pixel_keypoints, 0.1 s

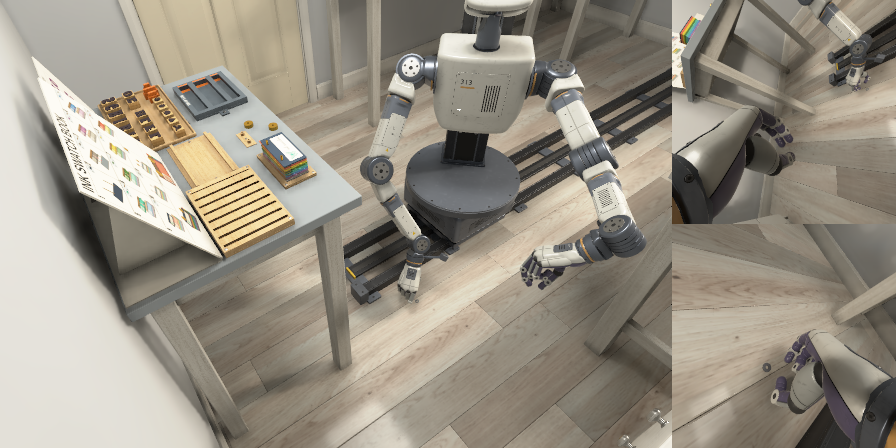R 293 278 1709, 7 69 72, -35 70 -63, 13, tips 17 27 106, 17 67 108, 6 43 74, -10 40 66, -22 39 60. L 497 144 1104, -17 83 54, 89 36 -27, 13, tips 15 -33 125, 24 -60 125, 7 -61 126, -10 -40 66, -21 -39 60. Base. Camera 1467, -6 -69 -72

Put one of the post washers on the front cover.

R582582498580606496579613500t500500500i500500500m500500500r500500500l500500500 L719527500707590499690580501t500500500r500500500l500500500 B500500500
